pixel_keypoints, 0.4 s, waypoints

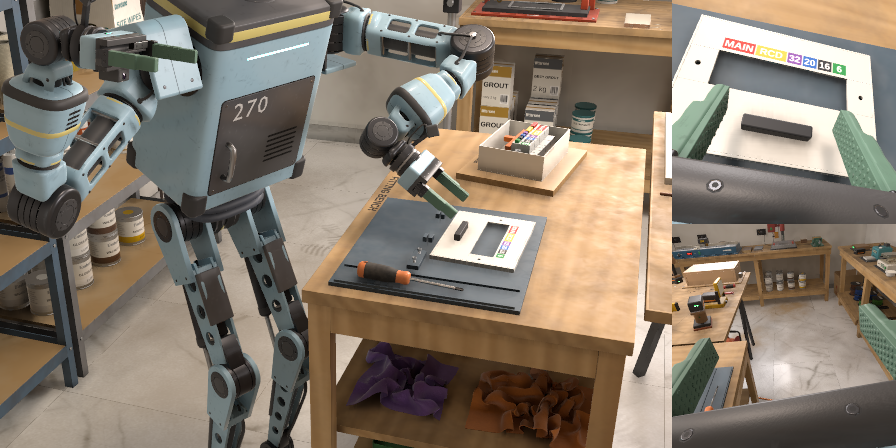R -247 -245 1335, 94 20 -28, -32 27 -91, 110. L 246 -43 1832, 76 65 -4, -38 39 -84, 82. Base. Camera 1678, -1 -90 -43

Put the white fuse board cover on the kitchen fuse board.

R265237501 L579447509616517509629489508 B500500500
